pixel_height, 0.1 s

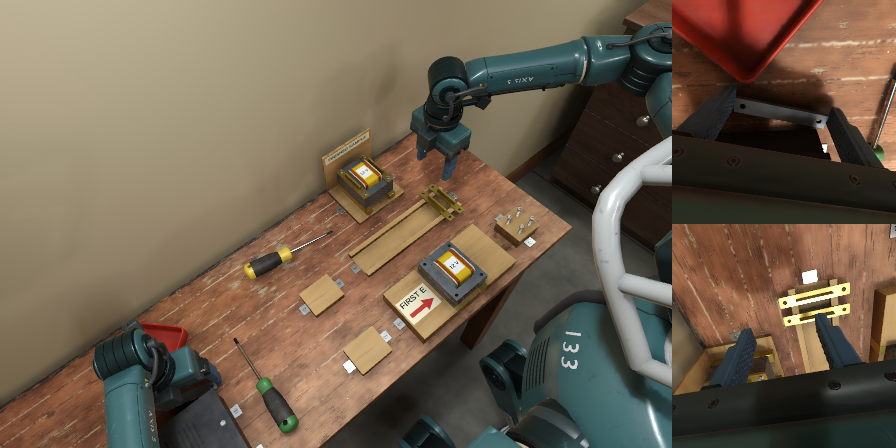R 142 692 586, 0 100 0, 61 0 -79, 62. L -330 763 164, 2 100 0, 92 -2 38, 95. Base. Camera 787, -8 84 54, 100 9 0

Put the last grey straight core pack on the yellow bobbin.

R433163095 L183385039500500500491 B500500500
